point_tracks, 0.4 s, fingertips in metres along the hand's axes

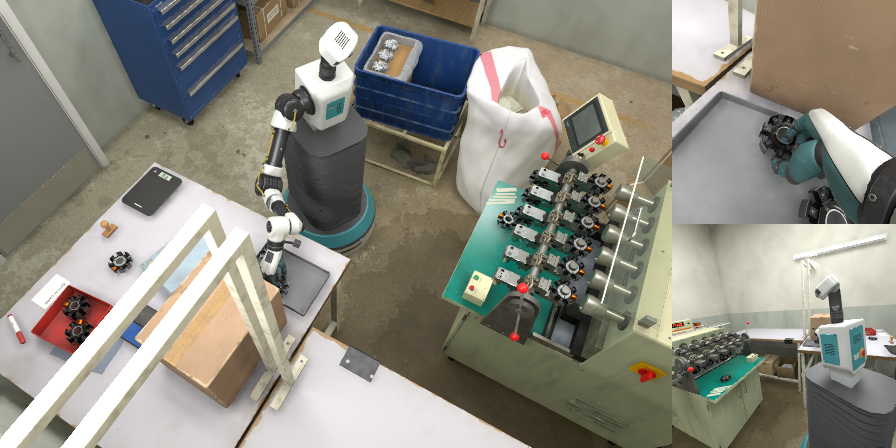R -211 213 1803, 25 65 72, -57 70 -43, 12, tips 15 27 124, 17 65 125, 6 43 71, -10 40 63, -21 39 57. Base. Camera 2469, 0 -53 -85
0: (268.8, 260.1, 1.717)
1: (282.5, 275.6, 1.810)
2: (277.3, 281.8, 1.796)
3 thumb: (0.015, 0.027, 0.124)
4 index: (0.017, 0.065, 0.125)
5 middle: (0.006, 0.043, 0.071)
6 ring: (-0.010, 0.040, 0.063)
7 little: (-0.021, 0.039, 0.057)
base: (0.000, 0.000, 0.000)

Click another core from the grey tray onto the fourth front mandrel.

0: (268.4, 258.6, 1.707)
1: (281.2, 275.5, 1.797)
2: (277.9, 279.4, 1.788)
3 thumb: (0.018, 0.058, 0.112)
4 index: (0.020, 0.036, 0.113)
5 middle: (0.006, 0.043, 0.067)
6 ring: (-0.010, 0.040, 0.059)
7 little: (-0.021, 0.040, 0.053)
